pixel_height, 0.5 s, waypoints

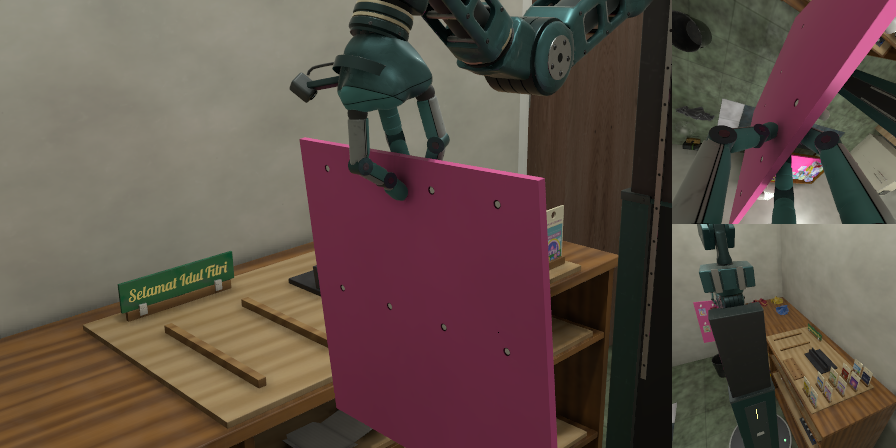R 69 230 850, 24 97 6, 79 -23 56, 1, tips 0 -16 149, 4 2 150, -5 3 151. Base. Camera 676, -1 30 95, 100 4 0

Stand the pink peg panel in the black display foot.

R410179448500500500555t500536474i458476443m544475439 B500500427
